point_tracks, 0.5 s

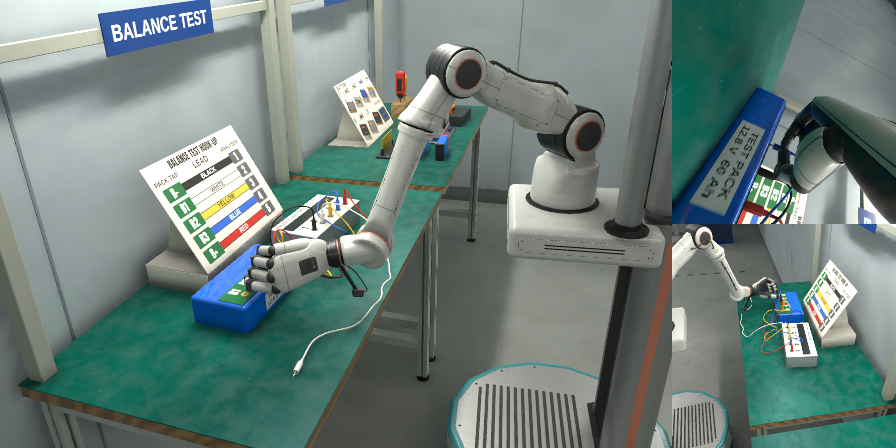R -195 113 1341, -80 0 61, -57 34 -75, 0, tips 23 53 154, 26 78 157, 9 64 89, -14 61 79, -31 59 72. Base. Camera 756, -5 -91 -42
0: (289.8, 274.2, 1.268)
1: (254.3, 269.6, 1.349)
2: (248.5, 273.0, 1.334)
3: (0.023, 0.053, 0.154)
4: (0.026, 0.078, 0.157)
5: (0.009, 0.064, 0.089)
6: (-0.014, 0.061, 0.079)
7: (-0.031, 0.059, 0.072)
base: (0.000, 0.000, 0.000)

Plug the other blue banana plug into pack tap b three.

0: (291.4, 278.1, 1.275)
1: (256.0, 273.4, 1.356)
2: (250.3, 276.9, 1.341)
3: (0.028, 0.071, 0.145)
4: (0.030, 0.061, 0.147)
